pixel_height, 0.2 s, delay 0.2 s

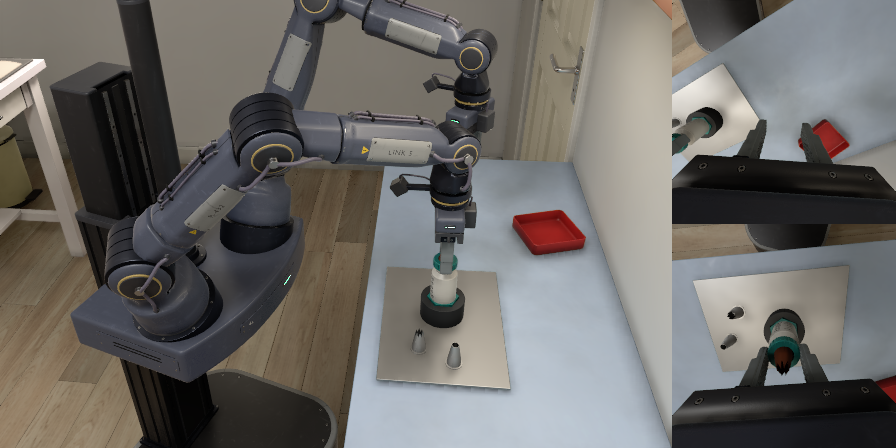R 174 705 916, 1 100 0, 12 0 99, 41. L 243 632 1148, 0 100 0, 64 0 77, 46. Base. Camera 843, -2 56 83, 100 3 0

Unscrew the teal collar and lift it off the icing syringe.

R445257140500394501490 B500500500
